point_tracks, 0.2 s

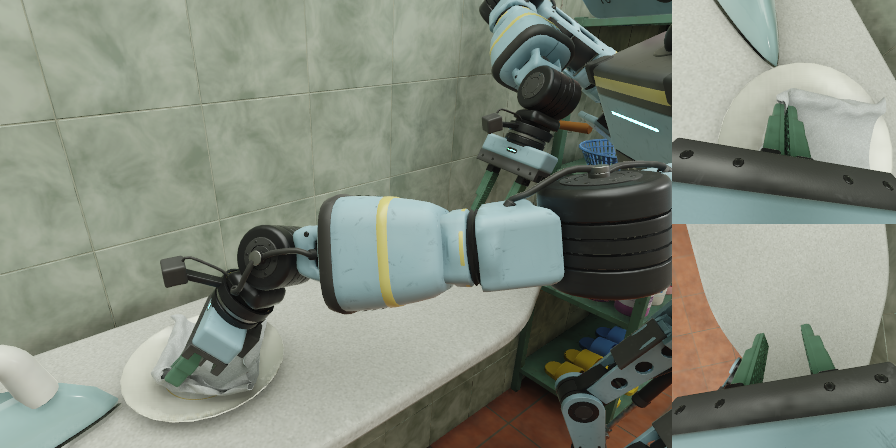R 266 -23 735, -36 90 27, -57 -43 70, 40. L -195 184 527, -64 71 29, -2 -39 92, 2. Camera 1287, -3 -92 -40
0: (521.6, 144.6, 0.703)
1: (503.3, 217.3, 0.714)
2: (475.0, 203.1, 0.756)
10: (233.2, 307.5, 0.493)
11: (180.6, 364.4, 0.538)
12: (174.9, 377.3, 0.517)

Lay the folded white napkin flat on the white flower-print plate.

0: (521.5, 144.6, 0.703)
1: (503.3, 217.4, 0.714)
2: (475.0, 203.1, 0.756)
10: (225.9, 315.2, 0.490)
11: (173.7, 371.0, 0.536)
12: (167.0, 385.6, 0.513)
